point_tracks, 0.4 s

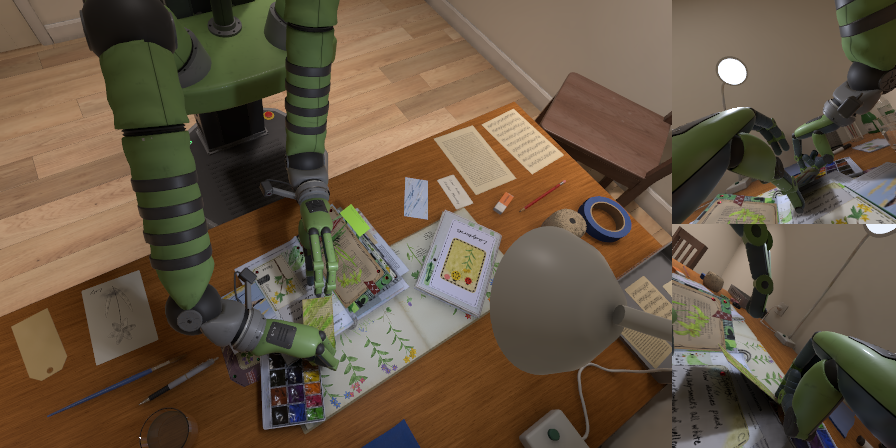R -23 242 673, 37 60 71, 90 -2 -44, 0, tips 22 48 91, 15 42 144, 7 34 81. L -36 106 685, 3 100 9, -32 -8 95, 65, tips 15 -1 145, 23 -81 144, 6 -81 144. Camera 734, 10 -48 -87
0: (291.6, 332.8, 0.588)
1: (317.1, 358.7, 0.678)
2: (327.0, 360.2, 0.669)
3: (0.022, 0.048, 0.091)
4: (0.015, 0.042, 0.144)
5: (0.007, 0.034, 0.081)
10: (312.4, 215.3, 0.673)
11: (309.1, 276.8, 0.725)
12: (321.7, 287.4, 0.644)
13: (0.015, -0.001, 0.145)
14: (0.023, -0.081, 0.144)
15: (0.006, -0.081, 0.144)

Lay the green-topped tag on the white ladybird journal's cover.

0: (291.5, 332.7, 0.588)
1: (317.0, 358.6, 0.678)
2: (326.9, 360.1, 0.669)
4: (0.015, 0.041, 0.144)
10: (321.8, 223.6, 0.674)
11: (310.9, 285.4, 0.715)
12: (329.0, 295.1, 0.653)
13: (0.015, -0.008, 0.146)
14: (0.023, -0.075, 0.144)
15: (0.006, -0.075, 0.144)
